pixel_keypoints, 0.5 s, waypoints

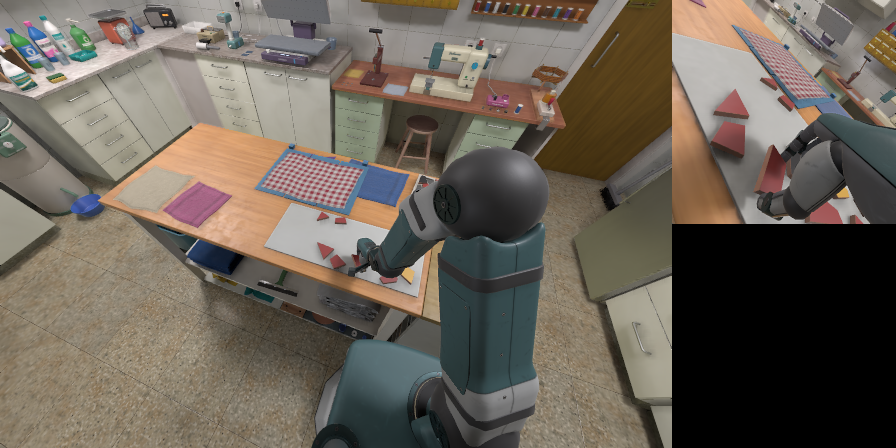R 82 125 812, -11 59 80, -10 -81 58, 30, tips 15 14 124, 15 74 125, 6 43 69. Base. Head 19 53. Camera 772, 0 -60 -80

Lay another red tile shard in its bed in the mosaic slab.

R537510498530546506529532495t499505500i500496499m500500500 B500500500
